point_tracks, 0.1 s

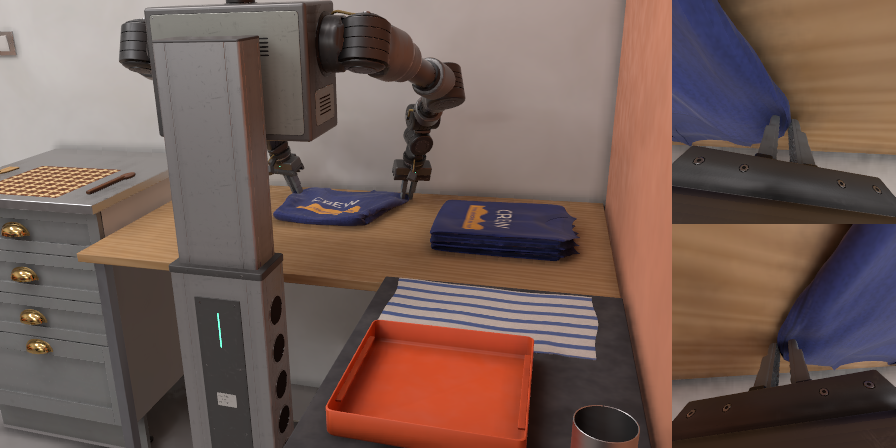R 222 -91 2085, -9 75 65, -99 -2 -12, 14. L -130 -114 2195, 33 78 52, -74 -12 66, 14. Base. Camera 628, -4 -94 -33
0: (412.2, 162.7, 2.007)
1: (411.1, 194.0, 2.087)
2: (400.5, 193.8, 2.083)
10: (282.0, 157.9, 2.132)
11: (292.0, 187.9, 2.206)
12: (299.3, 188.8, 2.184)
base: (0.000, 0.000, 0.000)

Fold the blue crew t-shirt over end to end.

0: (411.5, 162.8, 2.007)
1: (409.3, 194.1, 2.087)
2: (400.9, 193.9, 2.084)
10: (282.7, 158.4, 2.131)
11: (293.4, 188.5, 2.203)
12: (299.3, 189.2, 2.185)
